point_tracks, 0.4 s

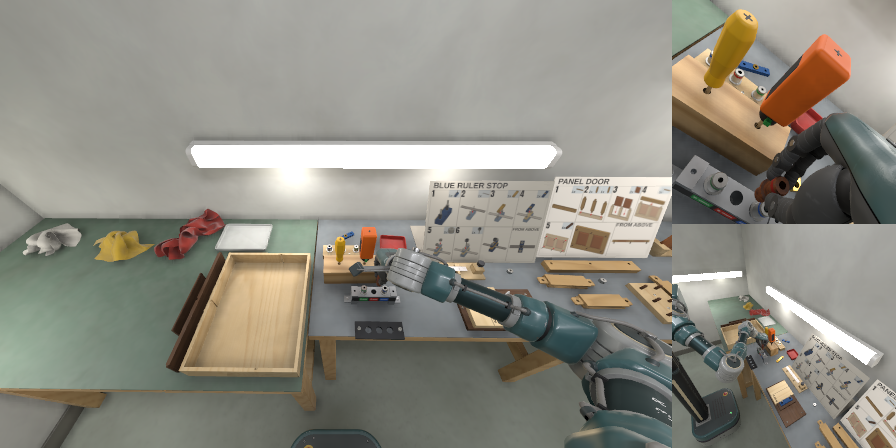R 130 153 661, 0 70 71, 1 -71 70, 9, tips 15 32 124, 24 56 126, 6 57 125, -10 42 56, -22 41 51. Base. Head 0 45. Camera 711, 0 -70 -71
0: (386.3, 250.2, 0.575)
1: (380.4, 280.1, 0.650)
2: (379.1, 271.4, 0.671)
3: (0.015, 0.032, 0.124)
4: (0.024, 0.056, 0.126)
5: (0.006, 0.057, 0.125)
6: (-0.010, 0.042, 0.056)
7: (-0.022, 0.041, 0.051)
base: (0.000, 0.000, 0.000)
head: (0.001, 0.787)

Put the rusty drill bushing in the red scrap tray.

0: (399.2, 228.8, 0.619)
1: (391.7, 258.0, 0.697)
2: (391.1, 252.8, 0.711)
3: (0.017, 0.049, 0.119)
4: (0.022, 0.046, 0.122)
5: (0.005, 0.050, 0.122)
6: (-0.011, 0.043, 0.055)
7: (-0.021, 0.041, 0.051)
